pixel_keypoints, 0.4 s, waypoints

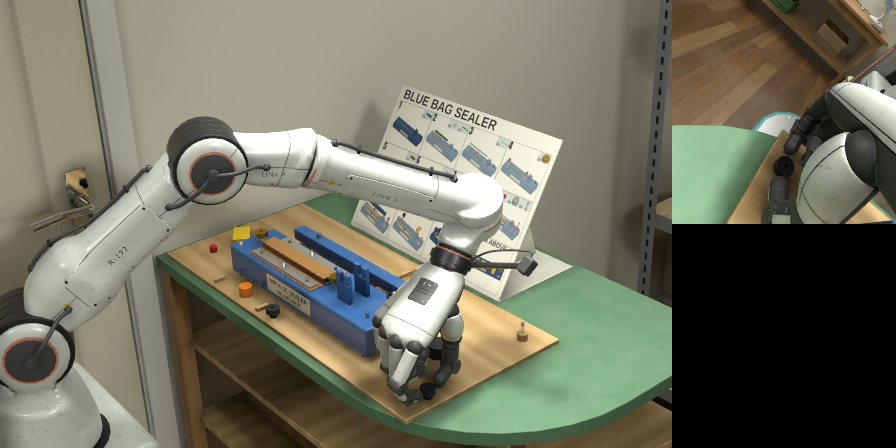R 137 257 1604, 4 90 43, -71 33 -62, 17, tips 24 40 155, 25 94 156, 9 62 105, -14 57 94, -30 56 85. Base. Camera 960, -5 -90 -44

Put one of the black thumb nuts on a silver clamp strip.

R588651500596746499582759502t500507500i500495500m499500500r500500500l500500500 B500500500
